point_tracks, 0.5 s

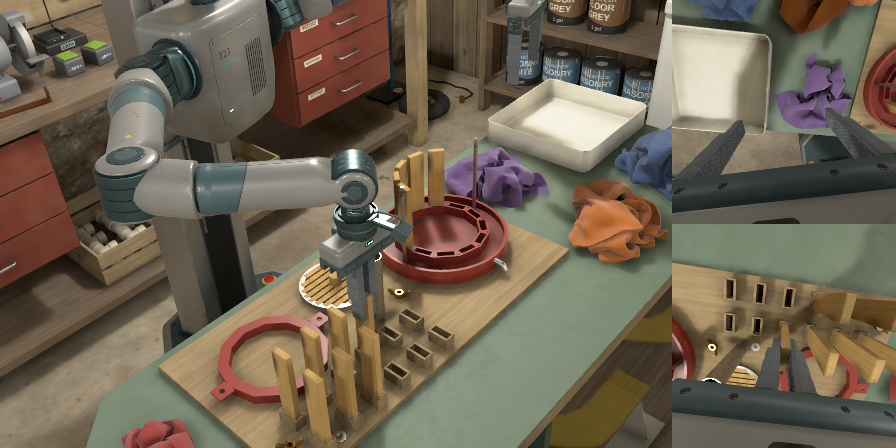R 47 144 1228, 8 81 58, -71 46 -54, 11. L 428 -359 1664, 8 81 58, -51 54 -68, 128. Base. Camera 967, -9 -81 -58
0: (358.2, 252.1, 1.159)
1: (369.2, 303.5, 1.237)
2: (356.5, 313.1, 1.220)
10: (526.1, 14.4, 1.594)
11: (511.4, 78.8, 1.614)
12: (533.0, 53.5, 1.714)
base: (0.000, 0.000, 0.000)

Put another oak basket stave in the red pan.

0: (361.4, 214.6, 1.134)
1: (370.1, 271.0, 1.209)
2: (361.9, 277.1, 1.198)
10: (526.1, 14.4, 1.594)
11: (511.3, 78.8, 1.614)
12: (532.9, 53.5, 1.714)
